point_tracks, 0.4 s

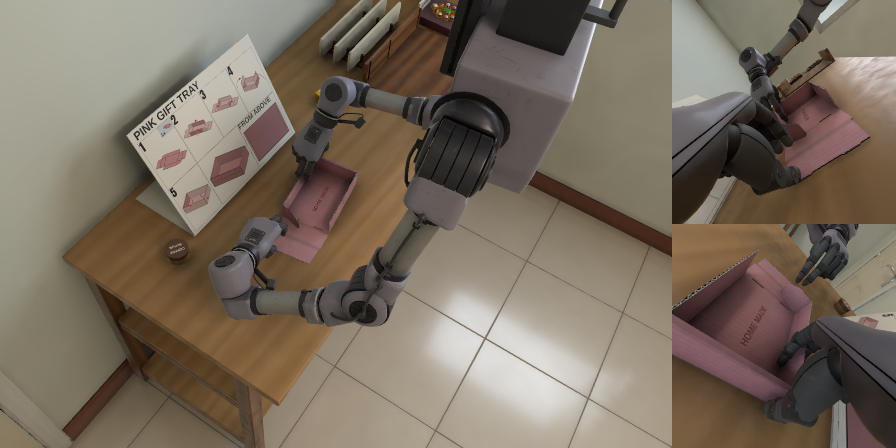R -66 -144 1637, -16 51 85, -50 70 -52, 41, tips 14 16 124, 23 74 124, 5 71 124, -12 43 56, -28 41 51. L -141 38 1486, 13 12 98, -39 92 -6, 26, tips 15 -27 125, 22 -68 126, 5 -67 125, -11 -40 66, -27 -37 60. Base. Camera 1292, 7 -56 -82
0: (316.2, 139.9, 1.536)
1: (315.9, 160.7, 1.653)
2: (303.8, 176.0, 1.622)
3: (0.014, 0.016, 0.124)
4: (0.023, 0.074, 0.124)
5: (0.005, 0.071, 0.124)
6: (-0.012, 0.043, 0.056)
7: (-0.028, 0.041, 0.051)
10: (263.5, 234.0, 1.368)
11: (271.8, 247.9, 1.484)
12: (279.4, 230.3, 1.487)
13: (0.015, -0.027, 0.125)
14: (0.022, -0.068, 0.126)
15: (0.005, -0.067, 0.125)
16: (-0.011, -0.040, 0.066)
17: (-0.027, -0.037, 0.060)
base: (0.000, 0.000, 0.000)

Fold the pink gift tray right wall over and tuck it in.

0: (316.1, 143.9, 1.544)
1: (314.8, 164.9, 1.659)
2: (305.6, 176.7, 1.636)
3: (0.015, 0.029, 0.122)
4: (0.023, 0.071, 0.124)
10: (263.4, 236.2, 1.374)
11: (272.0, 249.4, 1.491)
12: (279.5, 232.0, 1.493)
13: (0.015, -0.026, 0.125)
14: (0.022, -0.067, 0.126)
17: (-0.027, -0.038, 0.060)
